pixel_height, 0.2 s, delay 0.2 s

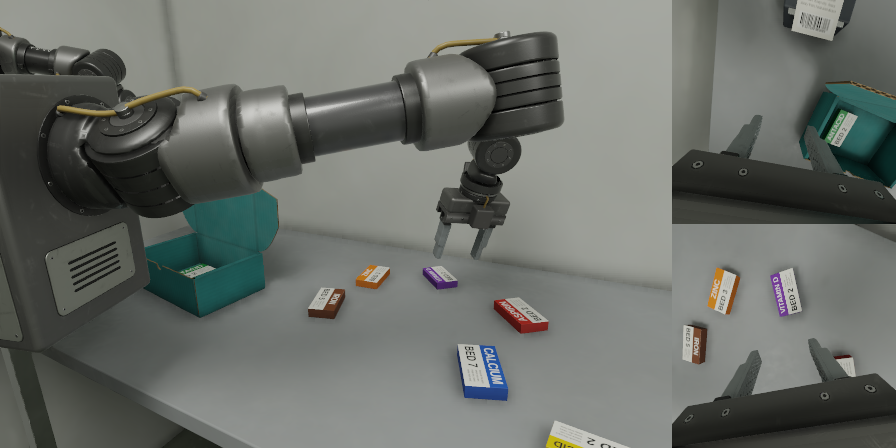R 216 301 776, -18 96 23, 97 14 18, 66. L -470 229 1023, 6 99 11, 85 1 -52, 60. Base. Camera 403, -1 29 96, 100 4 0

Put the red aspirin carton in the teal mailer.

R516277077500502485500 L141196174 B500500500
